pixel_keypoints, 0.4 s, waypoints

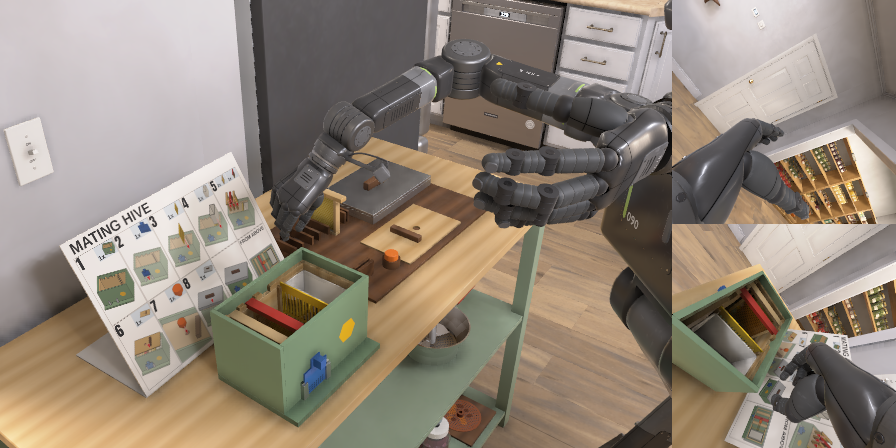R -80 12 1280, -26 68 68, -61 43 -66, 13, tips 15 28 124, 15 67 125, 7 44 73, -10 40 65, -21 39 59. L 129 -76 536, -97 -24 9, 23 -65 73, 96, tips 15 12 123, 21 -106 124, 4 -106 125, -13 -107 122, -28 -104 102. Camera 889, 0 -85 -53

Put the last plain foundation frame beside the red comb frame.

R482399607475458601463469601t500500500i500499500m500500501r500500500l500500500 L816405501
